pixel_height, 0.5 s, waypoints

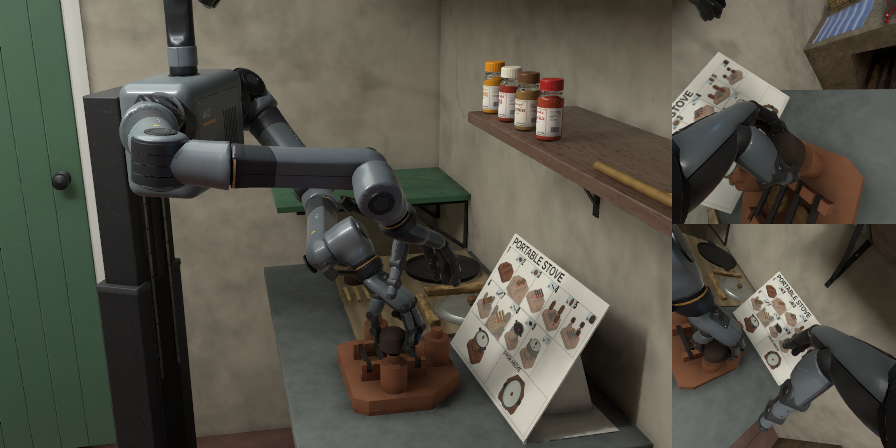R 130 530 1296, 0 100 0, 79 0 61, 96, tips 17 -13 122, 29 106 123, 6 107 125, -18 107 121. L 96 702 1427, 0 100 0, -89 0 46, 47, tips 17 -14 124, 26 -78 125, 6 -78 125, -14 -43 56. Base. Camera 845, -1 31 95, 100 3 0

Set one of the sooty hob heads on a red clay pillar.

R416283315500501500500t500500500i500500500m500500500r500500500 L393344133500499500485t502475495i499512498m500513497r500500500 B500500500
